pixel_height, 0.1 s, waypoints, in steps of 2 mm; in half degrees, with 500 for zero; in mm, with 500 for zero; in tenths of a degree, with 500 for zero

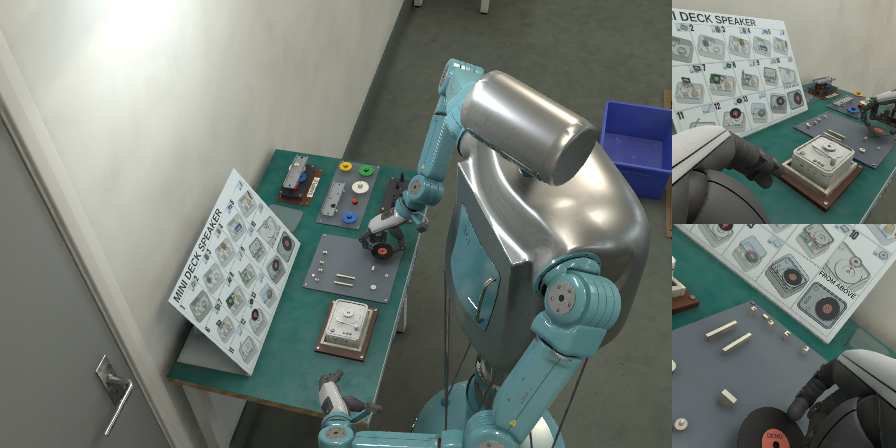R 34 1538 1260, -2 98 -18, -99 0 15, 32, tips 15 14 111, 16 79 111, 7 44 66. L -39 1428 786, 53 67 52, 70 0 -71, 96, tips 15 12 123, 21 -106 124, 4 -106 125. Base. Camera 2367, -4 75 66, 100 6 0

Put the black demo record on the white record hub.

R381251416499501501498t501502500i500499500m500499501 L356391469500499500500 B500500500
